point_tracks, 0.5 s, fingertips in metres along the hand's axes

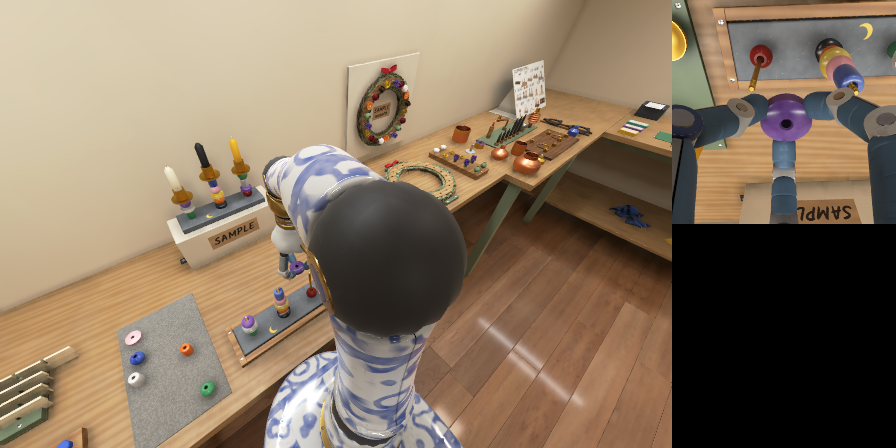R -93 101 627, -1 72 69, -100 5 -8, 28, tips 0 -20 145, 20 12 145, -19 11 146. Base. Camera 682, 0 -72 -69
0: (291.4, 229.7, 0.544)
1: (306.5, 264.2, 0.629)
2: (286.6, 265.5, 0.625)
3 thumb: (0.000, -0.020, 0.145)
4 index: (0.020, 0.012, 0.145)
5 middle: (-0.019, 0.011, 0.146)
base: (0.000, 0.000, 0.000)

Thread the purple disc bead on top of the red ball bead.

0: (301.6, 224.1, 0.554)
1: (312.4, 258.7, 0.639)
2: (299.0, 260.0, 0.636)
3 thumb: (0.000, 0.006, 0.129)
4 index: (-0.016, -0.007, 0.118)
5 middle: (0.017, -0.010, 0.117)
